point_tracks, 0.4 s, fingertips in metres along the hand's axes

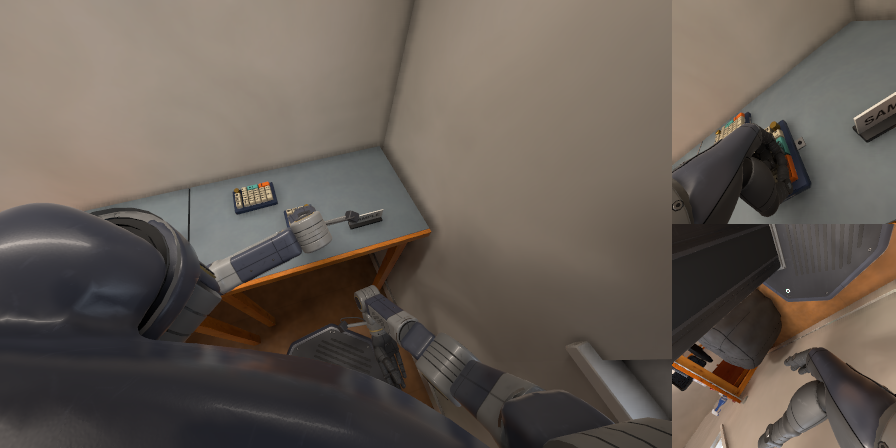R 167 445 645, 34 63 -70, 12 71 70, 96, tips 15 -12 123, 21 106 124, 4 106 125, -13 107 122, -28 104 102. L -71 22 704, 1 50 87, 33 82 -47, 0, tips 17 -40 105, 20 -52 106, 7 -44 74, -10 -40 66, -21 -39 59. Base. Camera 1439, 0 -52 -85
0: (375.3, 340.5, 0.729)
1: (396.5, 378.0, 0.605)
2: (393.8, 387.4, 0.686)
3 thumb: (0.015, -0.012, 0.123)
4 index: (0.021, 0.106, 0.124)
5 middle: (0.004, 0.106, 0.125)
6 ring: (-0.013, 0.107, 0.122)
7 little: (-0.028, 0.104, 0.102)
10: (307.3, 208.4, 0.600)
11: (312.7, 233.0, 0.699)
12: (310.8, 227.5, 0.709)
13 thumb: (0.017, -0.040, 0.105)
14 index: (0.020, -0.052, 0.106)
15 middle: (0.007, -0.044, 0.074)
16 ring: (-0.010, -0.040, 0.066)
17 little: (-0.021, -0.039, 0.059)
base: (0.000, 0.000, 0.000)

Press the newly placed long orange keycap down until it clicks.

0: (375.1, 340.0, 0.730)
1: (396.3, 377.2, 0.606)
2: (393.6, 386.9, 0.686)
10: (308.2, 210.3, 0.610)
11: (312.9, 235.1, 0.708)
12: (311.1, 229.8, 0.718)
13 thumb: (0.017, -0.036, 0.106)
14 index: (0.019, -0.056, 0.107)
15 middle: (0.007, -0.044, 0.073)
17 little: (-0.022, -0.039, 0.059)
base: (0.000, 0.000, -0.001)
